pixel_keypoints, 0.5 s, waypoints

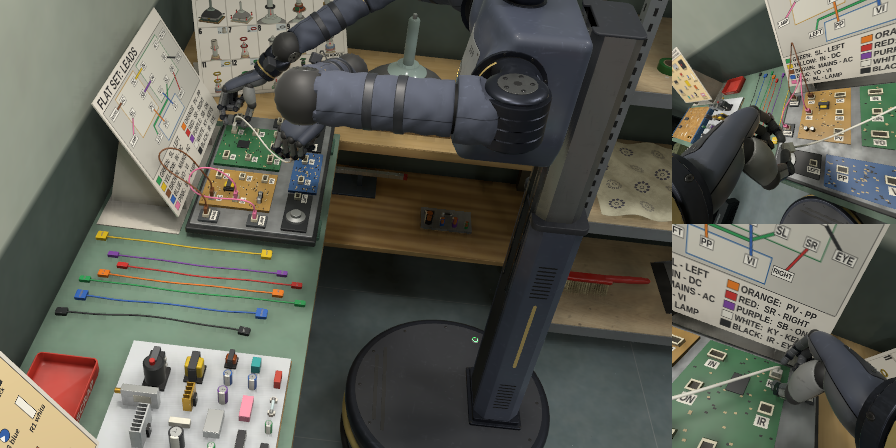R -247 -250 1910, -14 92 36, -98 -18 7, 16, tips 15 25 124, 15 69 125, 7 43 72, -10 40 66, -22 39 59. L -87 -142 1650, -9 69 72, 86 -31 40, 4, tips 17 -32 107, 19 -59 108, 7 -44 66, -10 -42 58, -21 -41 53. Base. Camera 1899, 7 -75 -65

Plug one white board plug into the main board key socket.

R404236502416311488404313491t500499500i500499500m499500501r500500500l500500500 L461331500462397499454400501t501498498i500503499m500500501r500500500l500500501 B500500500
